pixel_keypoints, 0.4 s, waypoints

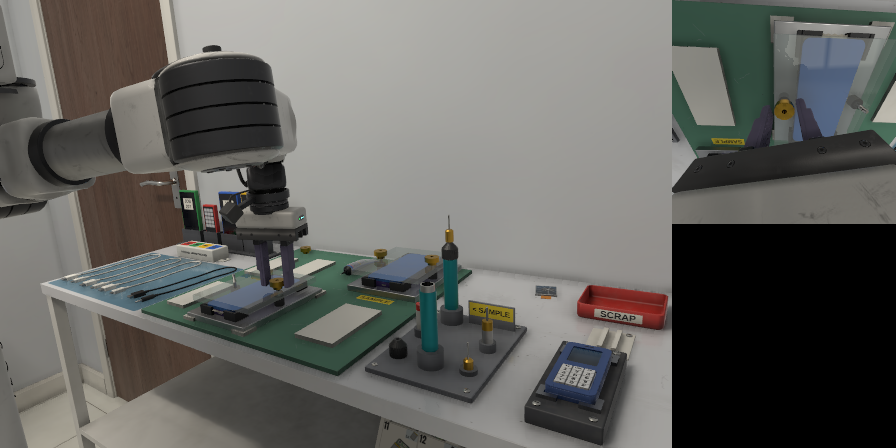R -100 93 809, 7 97 22, -93 -1 38, 33. Base. Camera 1169, -8 -97 -21

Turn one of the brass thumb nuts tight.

R433477500456579509425581491 B500500500
